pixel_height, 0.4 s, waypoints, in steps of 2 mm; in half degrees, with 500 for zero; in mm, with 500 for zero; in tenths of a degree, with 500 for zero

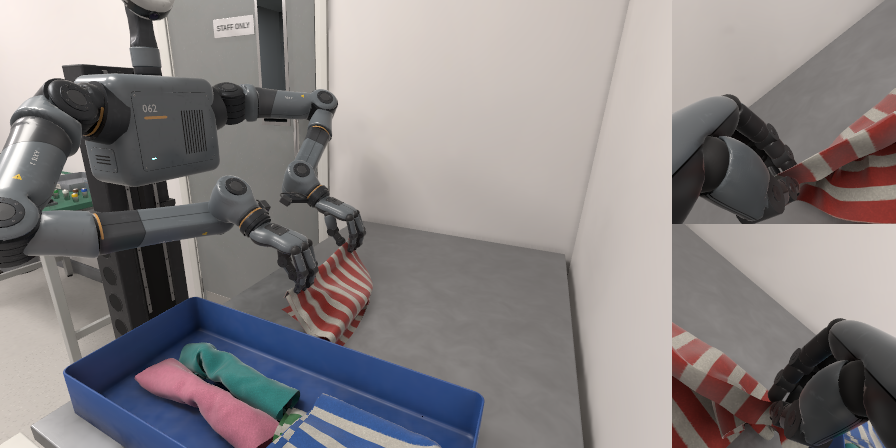R -69 351 665, 23 97 -10, 88 -25 -42, 0, tips 16 42 121, 24 56 124, 6 55 123, -13 52 121. L 29 358 868, 22 97 -11, -87 25 42, 0, tips 17 -42 121, 24 -56 124, 6 -59 124, -13 -54 121. Base. Camera 1260, 0 32 95, 100 0 0

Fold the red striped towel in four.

R290288442496500492500t503513494i499490496m500497498r500500500 L336252439496500493501t502486495i499510496m500505498r500500500 B500500500
